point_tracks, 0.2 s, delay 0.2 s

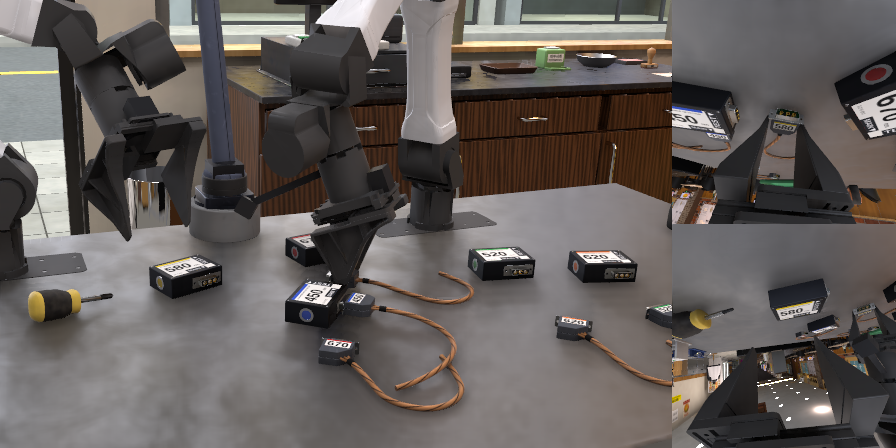R -208 -1 946, 50 81 -30, 73 -20 66, 75. L 11 59 996, 33 92 19, 30 -29 91, 37. Camera 385, 3 -95 -32
0: (111.2, 140.9, 0.982)
1: (117.4, 231.1, 0.915)
2: (189.1, 214.4, 0.977)
10: (310.6, 179.5, 0.973)
11: (350.5, 263.8, 1.021)
12: (336.6, 280.1, 0.970)

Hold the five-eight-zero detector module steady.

0: (111.5, 141.0, 0.982)
1: (117.6, 231.3, 0.915)
2: (189.4, 214.4, 0.977)
10: (310.5, 177.5, 0.973)
11: (351.5, 260.5, 1.025)
12: (335.9, 279.3, 0.966)
